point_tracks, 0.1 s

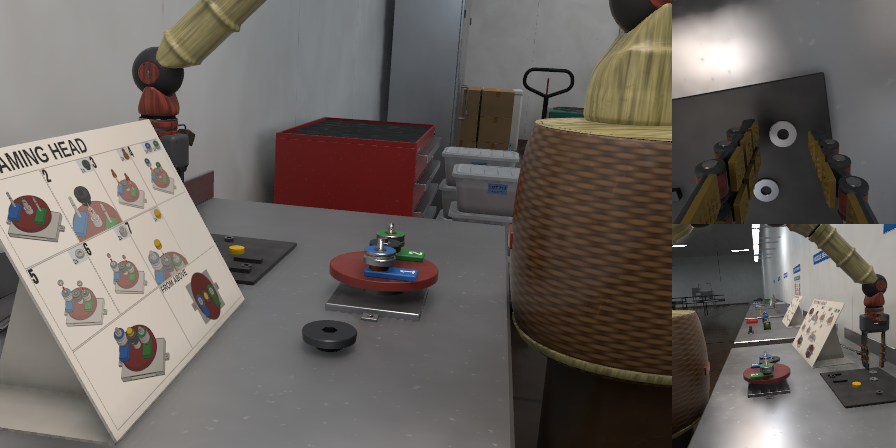R -305 22 1240, -6 97 24, -94 -13 32, 44. Camera 373, 5 -97 -23
0: (157.4, 166.8, 1.212)
1: (173.6, 238.3, 1.230)
2: (141.7, 233.1, 1.250)

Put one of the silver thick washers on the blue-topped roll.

0: (157.3, 173.8, 1.215)
1: (173.4, 245.1, 1.233)
2: (141.6, 239.8, 1.253)
